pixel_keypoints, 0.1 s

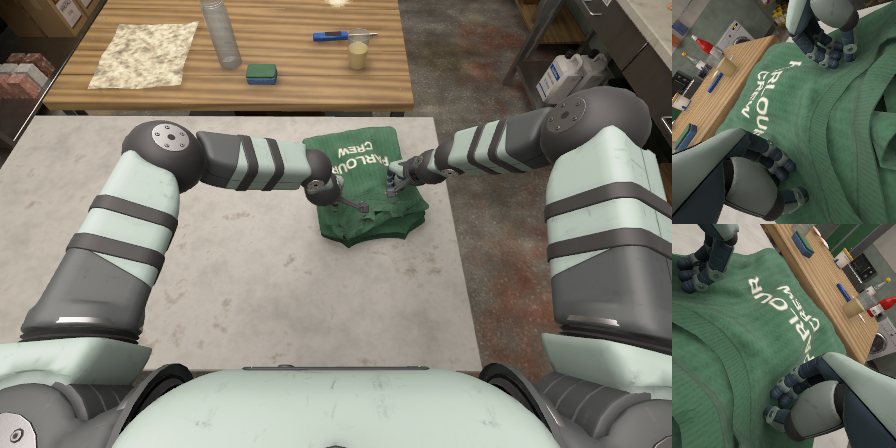R 155 -93 810, 1 54 84, -30 -80 52, 8, tips 13 30 104, 18 50 105, 3 52 105, -11 47 103. L 1 -54 789, 1 54 84, -13 84 -53, 18, tips 12 -24 105, 17 -55 105, 3 -55 105, -11 -55 102. Base. Head 0 62. Camera 726, 0 -47 -89

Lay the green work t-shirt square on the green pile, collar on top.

R566400498560457495555441500t500499500i500500500m500500500r500500500 L499422497498480495500459500t500500500i500501500m500501500 B500500500 E500499
